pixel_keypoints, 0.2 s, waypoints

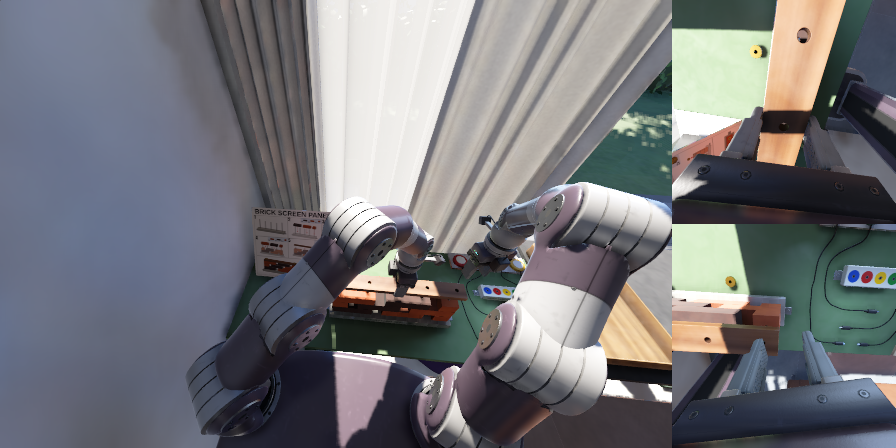R 414 142 689, 0 67 74, 99 -11 10, 44. L 197 193 732, 0 67 74, -10 74 -67, 50. Base. Camera 888, 0 -67 -74

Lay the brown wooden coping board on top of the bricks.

R658534500 L568563517561605520559580510 B500500500
